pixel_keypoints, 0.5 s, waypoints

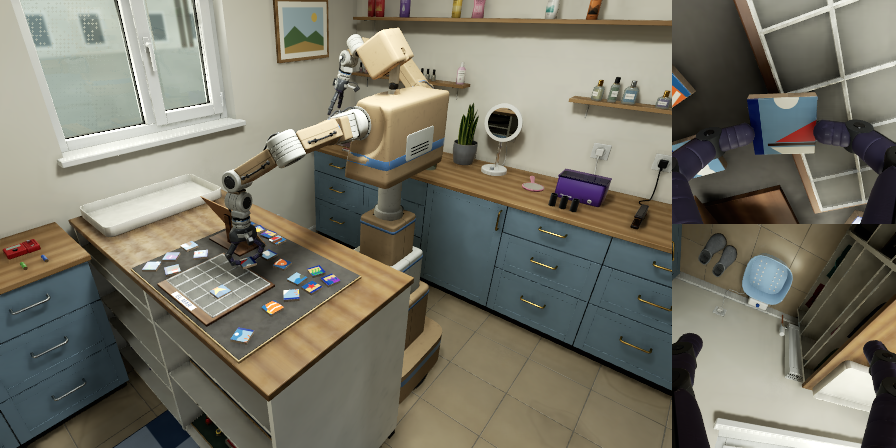R -7 -555 1942, -27 80 54, -32 45 -83, 126, tips 0 -74 146, 0 74 147. L -310 133 1406, 1 88 48, -84 26 -47, 42, tips 0 30 131, 0 -29 131. Base. Camera 1675, 0 -88 -47

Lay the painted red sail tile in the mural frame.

R505290500502322500493332500 L398517496395566495407557496t500486494i500521491 B500500499
